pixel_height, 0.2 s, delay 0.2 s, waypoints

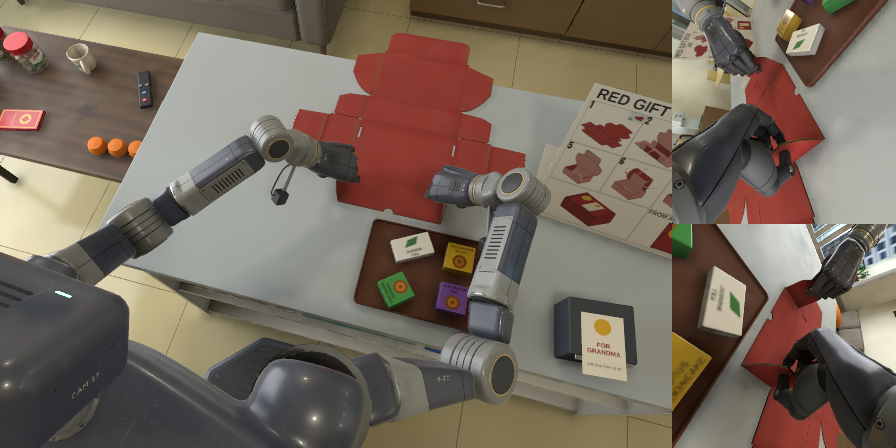R 199 902 441, 11 94 33, -95 0 30, 0, tips 17 37 106, 19 50 108, 6 44 66, -10 40 59, -21 40 53. L -26 902 502, 8 94 33, -97 0 23, 0, tips 18 -36 106, 20 -50 106, 7 -45 66, -9 -41 57, -21 -40 53. Base. Camera 952, -4 92 39, 100 4 0

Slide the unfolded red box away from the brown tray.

R414189050499500501500t502516491i503486489m500500497r500501498l500501498 L316170050500500500500t502485490i502512492m500500498r499498498l500499498 B500500500
